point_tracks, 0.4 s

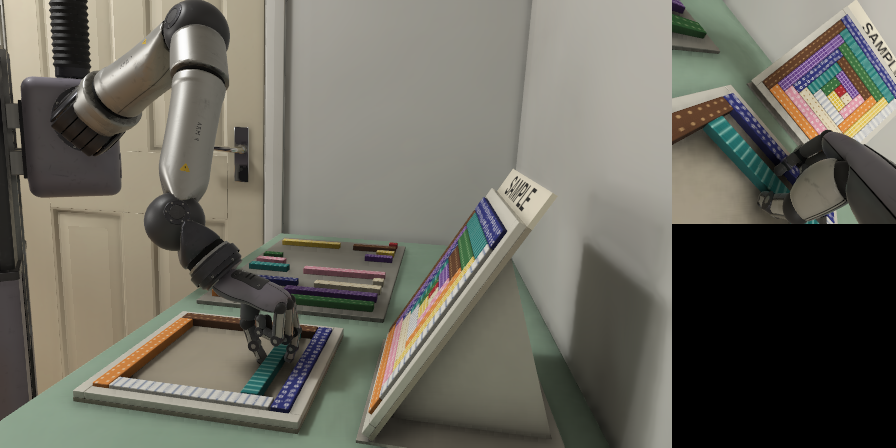R -74 159 646, 12 98 17, 97 -8 -23, 13, tips 12 21 105, 13 55 106, 5 38 53, -8 36 47. Base. Camera 302, 3 -98 -19
0: (260.9, 257.8, 0.626)
1: (262.4, 352.6, 0.650)
2: (287.8, 352.0, 0.642)
3: (0.012, 0.021, 0.105)
4: (0.013, 0.055, 0.106)
5: (0.005, 0.038, 0.053)
6: (-0.008, 0.036, 0.047)
base: (0.000, 0.000, 0.000)

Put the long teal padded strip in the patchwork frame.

0: (266.1, 258.2, 0.625)
1: (275.0, 354.7, 0.646)
2: (307.6, 349.8, 0.635)
3: (0.013, 0.014, 0.105)
4: (0.013, 0.062, 0.105)
5: (0.005, 0.037, 0.061)
6: (-0.008, 0.033, 0.054)
